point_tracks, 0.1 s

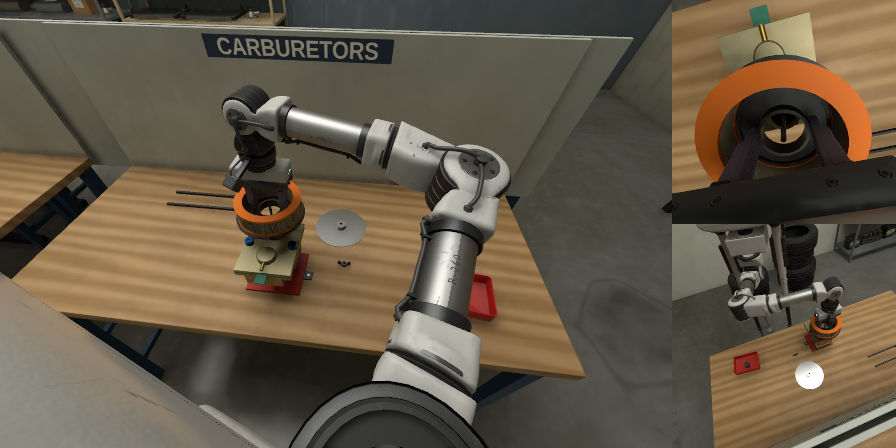R -149 -37 625, -1 68 73, -99 -10 8, 55. Base. Head 26 47. Camera 635, 0 -68 -73
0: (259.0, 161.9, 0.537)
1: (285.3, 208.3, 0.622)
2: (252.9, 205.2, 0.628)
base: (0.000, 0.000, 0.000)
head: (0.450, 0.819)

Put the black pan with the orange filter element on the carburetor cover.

0: (261.7, 173.4, 0.556)
1: (284.7, 216.6, 0.642)
2: (257.5, 213.8, 0.647)
head: (0.453, 0.819)
